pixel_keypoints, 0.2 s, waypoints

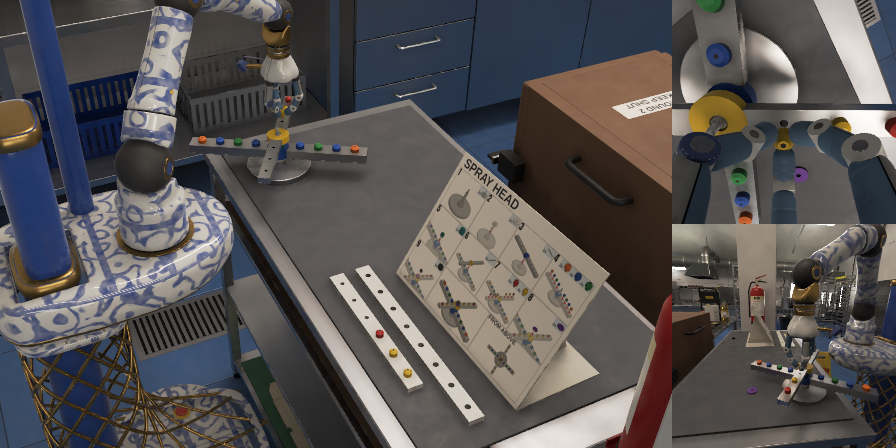R -135 -283 2111, 1 80 60, 60 -49 64, 12, tips 0 -14 146, 12 6 146, -12 7 146. Base. Camera 1206, 0 -79 -61

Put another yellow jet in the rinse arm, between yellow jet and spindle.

R443269504443337506448332502t500505498i492496496m507496496 B500500500
